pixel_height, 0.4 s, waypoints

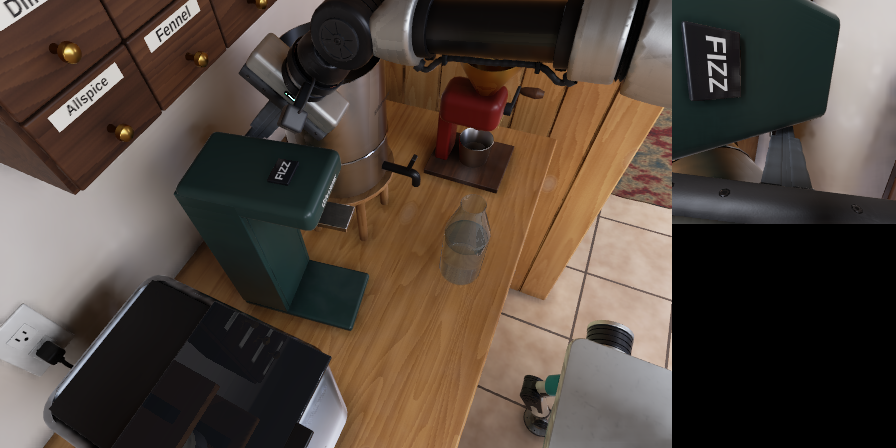R -176 440 490, -61 74 27, -68 -67 30, 0. Camera 759, -10 81 58, 99 12 0

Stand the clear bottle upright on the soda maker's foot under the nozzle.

R294117368485508504500
